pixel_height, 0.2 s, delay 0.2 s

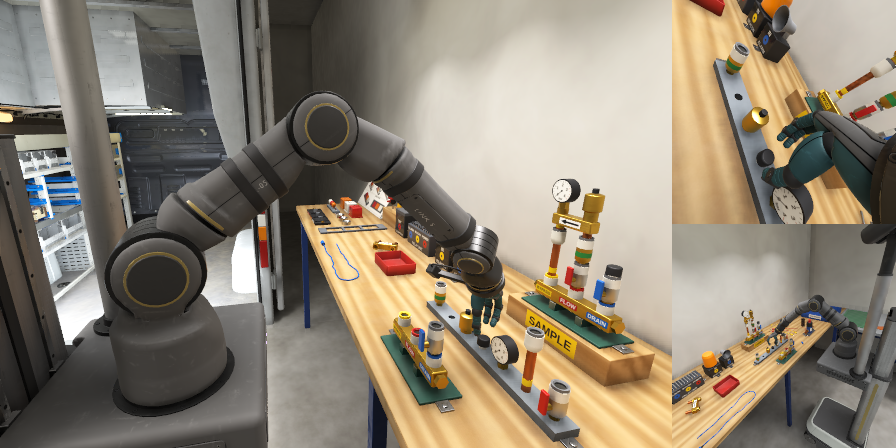R 291 377 602, -1 100 0, 74 1 68, 40, tips 13 13 104, 20 66 105, 5 66 105. Base. Camera 447, 0 27 96, 100 1 0

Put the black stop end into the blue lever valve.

R484328058500501499501t500500500i500500500m500500500 B500500500
